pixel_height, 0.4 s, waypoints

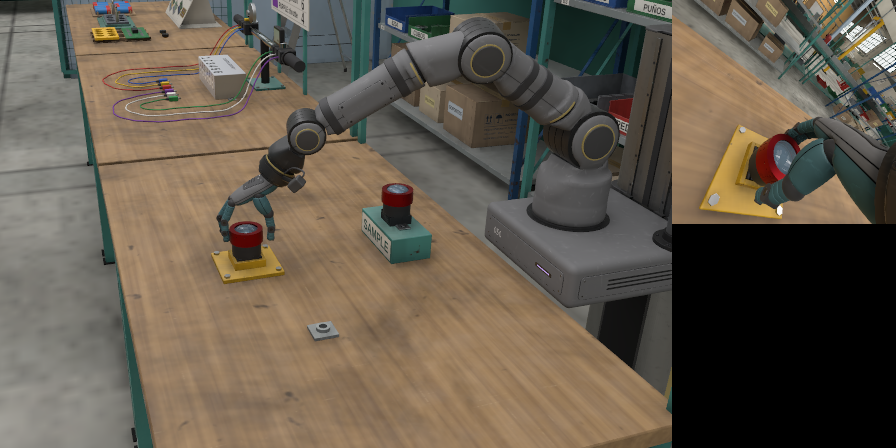R -144 590 1216, 3 100 1, -100 3 6, 64, tips 12 1 104, 20 78 105, 5 78 106. Base. Camera 653, 1 42 91, 100 -2 0

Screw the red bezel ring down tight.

R246229071498387503499t500500500i500498500m501500499 B500500500
